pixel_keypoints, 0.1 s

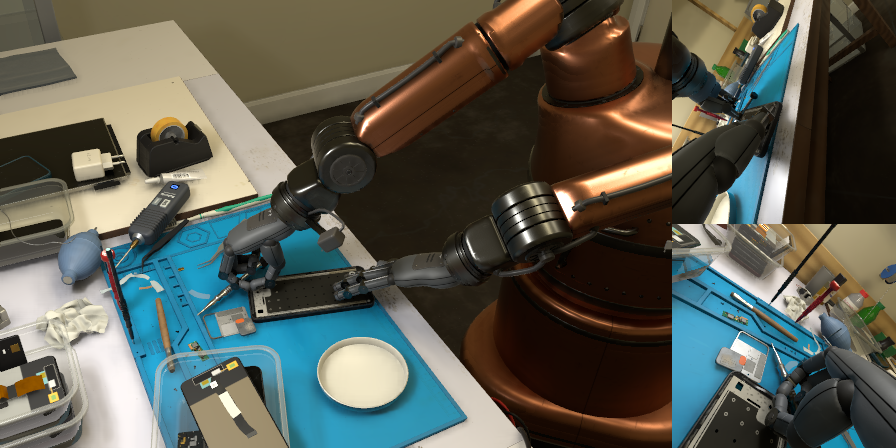R -107 84 919, -5 86 51, -100 -4 -5, 0, tips 15 34 90, 16 45 91, 5 37 58, -9 35 51. L 87 114 920, -15 82 55, 94 30 -18, 25, tips 46 -87 62, 22 -121 81, 4 -129 85, -15 -121 82. Camera 1399, 0 -78 -62

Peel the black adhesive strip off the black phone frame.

R414472497t500500500i500499499m500500500r500500500 L587522503583644503552629503t501500499i500499499m502506506r500500500
